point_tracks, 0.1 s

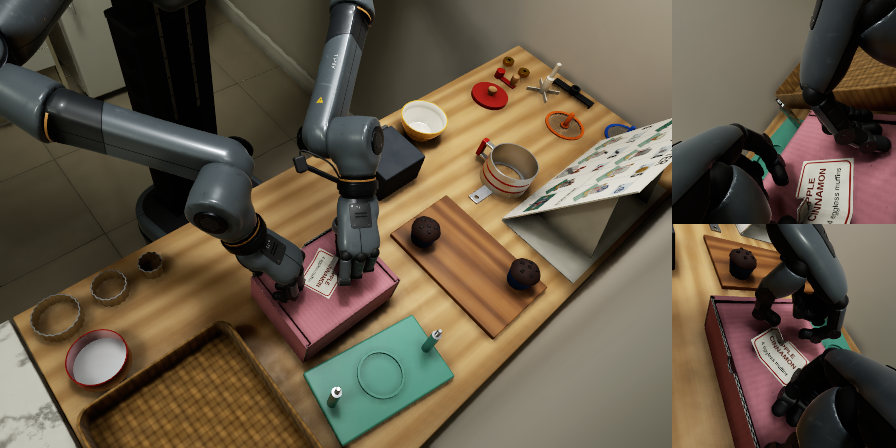R -109 84 809, -30 46 84, 92 36 14, 25, tips 17 26 123, 25 66 125, 6 68 124, -14 68 121. L 13 74 833, -12 64 76, -18 -77 61, 15, tips 17 -24 108, 26 -67 109, 6 -44 75, -13 -41 67. Base. Camera 819, 13 -55 -82
0: (285.2, 242.5, 0.709)
1: (257.0, 268.7, 0.806)
2: (282.3, 277.8, 0.812)
3: (0.017, 0.026, 0.123)
4: (0.025, 0.066, 0.125)
5: (0.006, 0.068, 0.124)
6: (-0.014, 0.068, 0.121)
10: (352.7, 221.5, 0.742)
11: (340.3, 257.9, 0.844)
12: (344.3, 274.8, 0.823)
13: (0.017, -0.024, 0.108)
14: (0.026, -0.067, 0.109)
15: (0.006, -0.044, 0.075)
16: (-0.013, -0.041, 0.067)
base: (0.000, 0.000, 0.000)

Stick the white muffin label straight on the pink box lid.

0: (285.4, 248.5, 0.718)
1: (254.3, 271.3, 0.815)
2: (283.7, 282.1, 0.823)
3: (0.017, 0.026, 0.124)
4: (0.026, 0.075, 0.126)
5: (0.006, 0.074, 0.127)
6: (-0.015, 0.075, 0.123)
10: (352.0, 223.3, 0.739)
11: (339.6, 259.4, 0.841)
12: (343.6, 276.3, 0.820)
13: (0.017, -0.025, 0.107)
15: (0.006, -0.044, 0.074)
16: (-0.013, -0.040, 0.066)
